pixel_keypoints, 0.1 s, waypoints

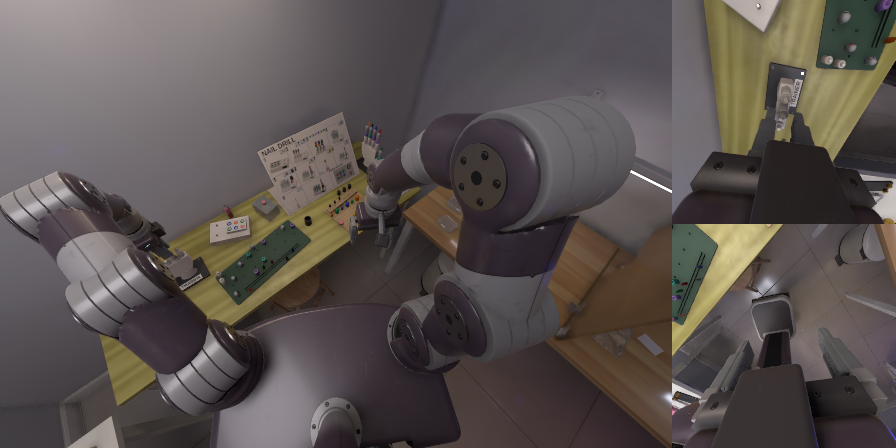R 97 31 644, 0 54 84, 99 -12 8, 94. L -548 86 779, 0 54 84, 62 66 -42, 25. Base. Camera 1674, 0 -54 -84

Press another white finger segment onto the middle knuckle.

R542476500514520500556512500 L302504475331542478326527479 B500500499
